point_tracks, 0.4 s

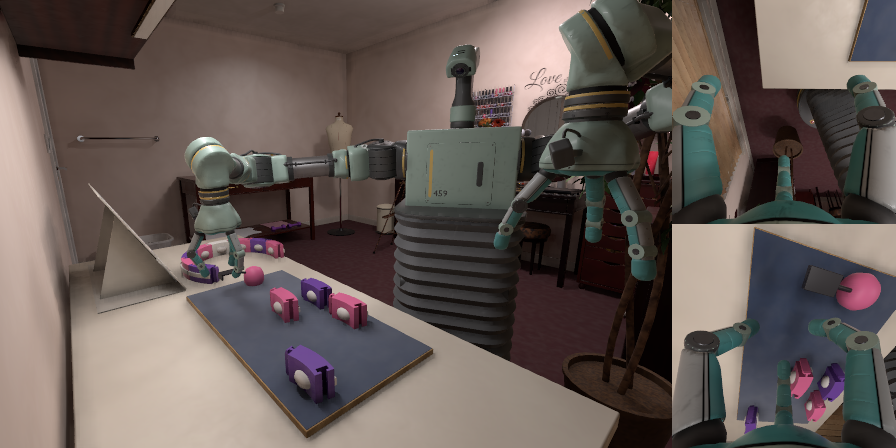R -251 98 742, 3 96 28, 91 -14 38, 63, tips 0 -40 147, 34 20 146, -34 20 146. L 300 26 416, 2 97 22, -94 -6 35, 142, tips 0 82 147, 71 -41 147, -71 -41 147. Base. Camera 356, -2 -97 -22
0: (216.3, 214.8, 0.708)
1: (203.7, 270.0, 0.726)
2: (242.3, 262.9, 0.758)
3: (0.000, -0.040, 0.147)
4: (0.034, 0.020, 0.146)
5: (-0.034, 0.020, 0.146)
10: (587.7, 146.1, 0.389)
11: (501.9, 239.0, 0.444)
12: (655.4, 249.5, 0.388)
13: (0.000, 0.082, 0.147)
14: (0.071, -0.041, 0.147)
15: (-0.071, -0.041, 0.147)
base: (0.000, 0.000, 0.000)

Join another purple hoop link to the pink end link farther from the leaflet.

0: (243.7, 225.2, 0.605)
1: (227.5, 290.8, 0.615)
2: (270.0, 280.0, 0.657)
3: (0.000, -0.039, 0.147)
5: (-0.034, 0.019, 0.147)
10: (587.7, 145.8, 0.389)
11: (501.8, 238.7, 0.444)
12: (655.2, 249.3, 0.388)
